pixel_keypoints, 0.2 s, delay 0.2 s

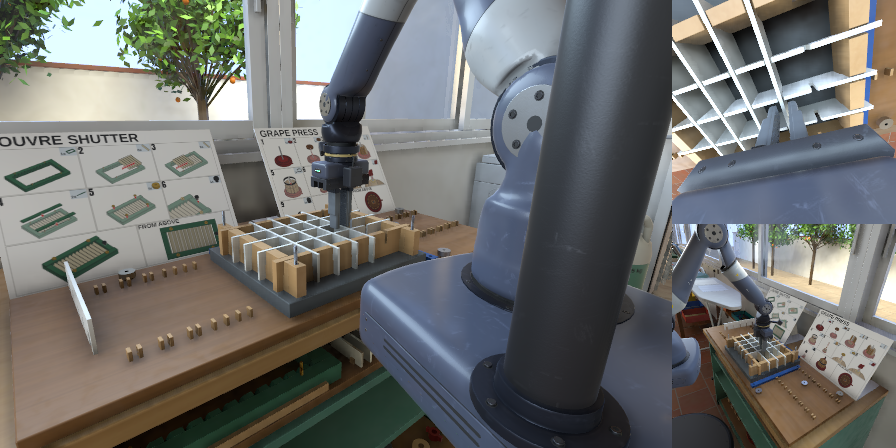R 7 -6 755, -2 96 29, 76 -18 63, 15. Base. Camera 317, 2 -96 -29

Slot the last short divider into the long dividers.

R475388440468485442482481444 B500500500
